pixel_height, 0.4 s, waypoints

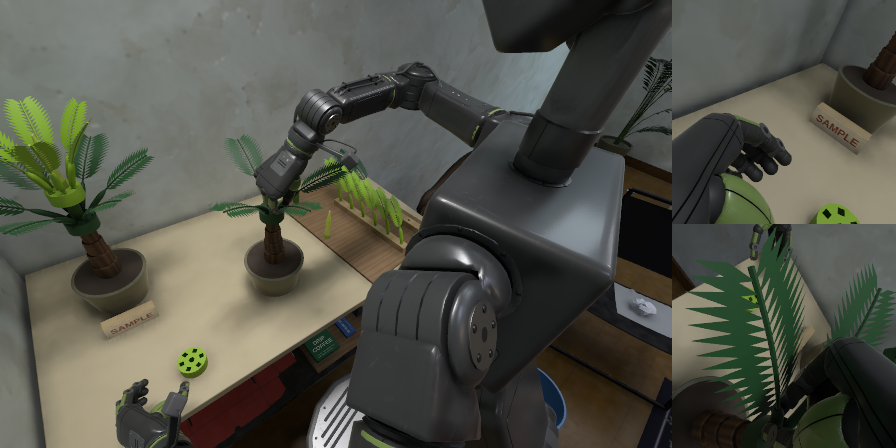R -82 449 555, -8 95 30, -66 17 -73, 0, tips 16 35 124, 16 56 125, 7 45 63, -10 43 56, -22 42 51. L -267 658 252, -5 58 82, 100 0 5, 58, tips 15 -11 124, 21 -83 126, 4 -83 125, -13 -84 122, -28 -85 109. Base. Camera 745, 6 66 75, 100 -9 0

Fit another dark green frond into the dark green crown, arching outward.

R280206295500499500500t503523491i504477489m500500500r500500499l501499501 L162386087501501500501t500500500i500500500m499499500r500500500l500499500 B500500500
